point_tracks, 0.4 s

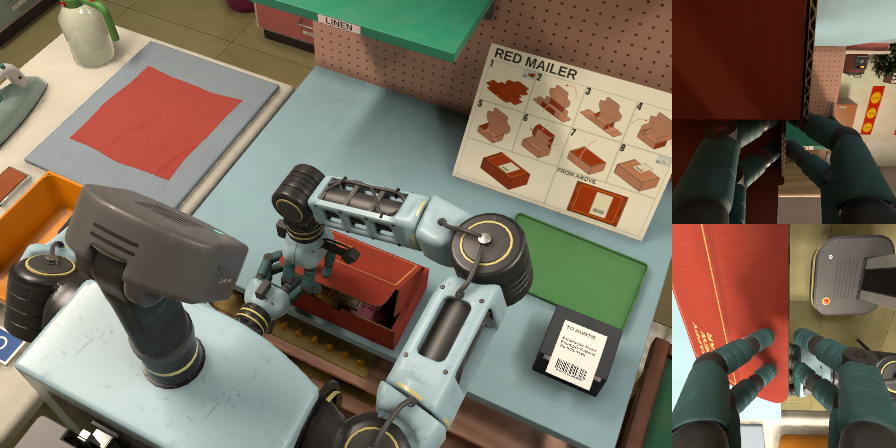R -41 88 1190, 4 59 80, -47 72 -51, 16, tips 19 -16 131, 19 16 131, -19 16 131, -19 -15 131. L -77 67 1317, 47 -69 55, -88 -35 31, 0, tips 19 6 130, 19 -7 130, -19 -7 130, -19 6 130. Base. Camera 2011, -3 -61 -79
0: (305.7, 233.4, 1.094)
1: (316.2, 266.3, 1.199)
2: (306.0, 282.2, 1.181)
3: (0.019, -0.016, 0.131)
4: (0.019, 0.016, 0.131)
5: (-0.019, 0.016, 0.131)
6: (-0.019, -0.015, 0.131)
10: (260.7, 306.2, 1.250)
11: (289.5, 256.5, 1.320)
12: (298.7, 260.4, 1.314)
13: (0.019, 0.006, 0.130)
14: (0.019, -0.007, 0.130)
15: (-0.019, -0.007, 0.130)
16: (-0.019, 0.006, 0.130)
base: (0.000, 0.000, 0.000)

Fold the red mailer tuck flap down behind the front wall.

0: (292.7, 270.4, 1.101)
1: (314.9, 278.2, 1.216)
2: (305.9, 297.0, 1.209)
3: (0.019, -0.017, 0.131)
5: (-0.019, 0.017, 0.131)
6: (-0.019, -0.017, 0.131)
10: (261.0, 305.4, 1.249)
11: (289.7, 255.7, 1.319)
12: (298.9, 259.6, 1.313)
13: (0.019, -0.013, 0.119)
14: (0.019, 0.021, 0.112)
15: (-0.019, 0.020, 0.113)
16: (-0.019, -0.020, 0.113)
